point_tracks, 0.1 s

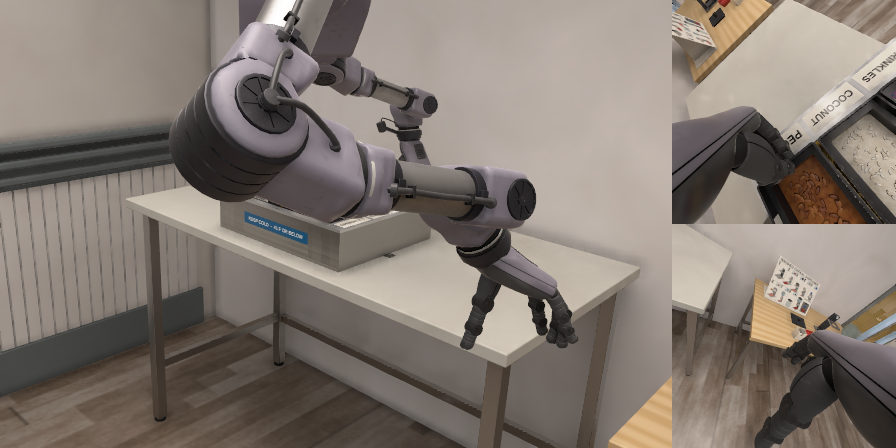R 224 145 903, -4 95 31, 95 -6 31, 96, tips 15 -12 123, 26 105 124, 5 106 125, -16 106 122, -40 102 103. L 167 -87 1834, -34 74 58, -59 -65 47, 0, tips 15 -40 125, 21 -55 125, 5 -55 125, -11 -51 121, -29 -51 109. Base. Camera 1427, 4 -95 -31
0: (518.8, 247.5, 0.866)
1: (468.0, 339.4, 0.885)
2: (546.0, 329.5, 0.921)
3: (0.015, -0.012, 0.123)
4: (0.026, 0.105, 0.124)
5: (0.005, 0.106, 0.125)
6: (-0.016, 0.106, 0.122)
7: (-0.040, 0.102, 0.103)
10: (417.2, 153.7, 1.764)
11: (396.1, 187.5, 1.838)
12: (400.9, 192.3, 1.829)
13: (0.015, -0.040, 0.125)
14: (0.021, -0.055, 0.125)
15: (0.005, -0.055, 0.125)
16: (-0.011, -0.051, 0.121)
17: (-0.029, -0.051, 0.109)
base: (0.000, 0.000, 0.000)

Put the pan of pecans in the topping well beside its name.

0: (518.8, 247.5, 0.866)
1: (467.9, 339.3, 0.886)
2: (545.9, 329.4, 0.922)
10: (417.1, 158.4, 1.767)
11: (395.8, 191.5, 1.842)
12: (400.7, 196.5, 1.833)
13: (0.021, -0.073, 0.108)
14: (0.019, -0.036, 0.117)
15: (0.005, -0.044, 0.119)
16: (-0.011, -0.048, 0.119)
